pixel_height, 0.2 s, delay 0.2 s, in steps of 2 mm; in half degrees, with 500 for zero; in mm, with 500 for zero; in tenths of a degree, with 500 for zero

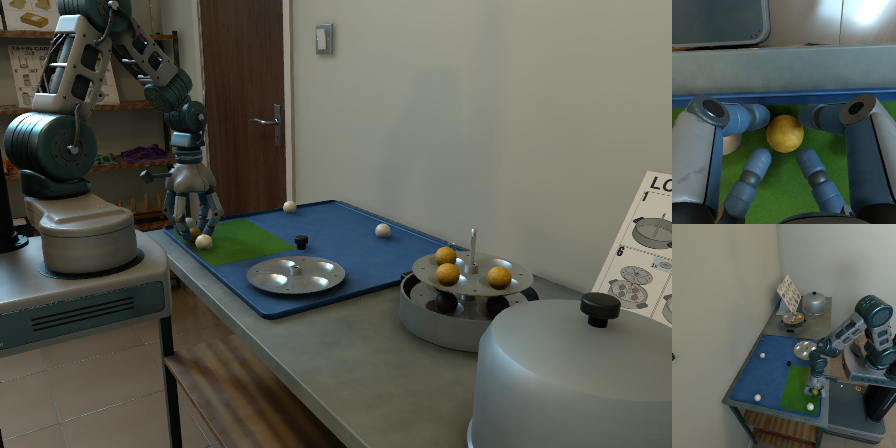R -329 387 1222, 0 100 -1, 24 1 97, 43, tips 0 -31 158, 32 0 157, 0 31 158, -32 0 158. Base. Camera 1243, 0 29 96, 100 -1 0

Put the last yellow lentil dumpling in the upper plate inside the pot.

R193230426500500500499t500500500i499500500m500500500r500500500 B500500500
